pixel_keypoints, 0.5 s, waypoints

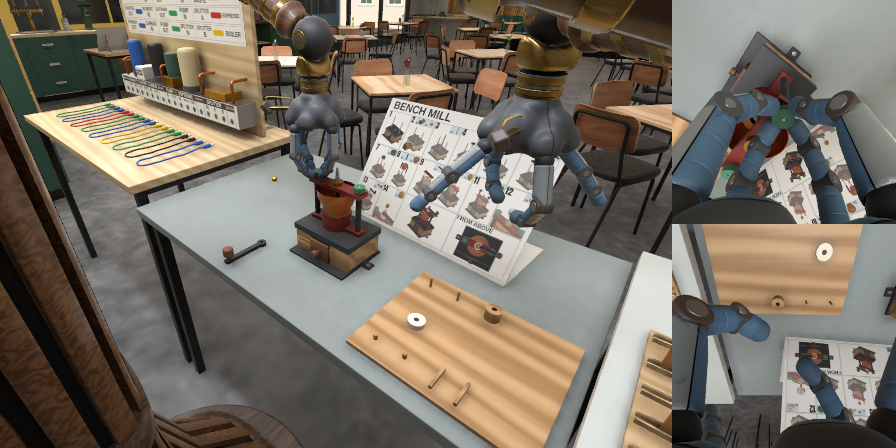R 273 -21 600, 0 85 52, -6 -52 85, 46, tips 0 -33 163, 146 0 158, 0 33 163, -146 0 158. L -46 -132 900, 0 85 52, -66 -39 65, 20, tips 0 20 179, 20 0 179, 0 -20 179, -20 0 179. Base. Camera 1343, 0 -85 -52

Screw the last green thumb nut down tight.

R687371500678496496658464503t500500500i500500500m500500500r501500501 L479343500482413497479420503t500490495i488501494m501514493r514499493 B500500500
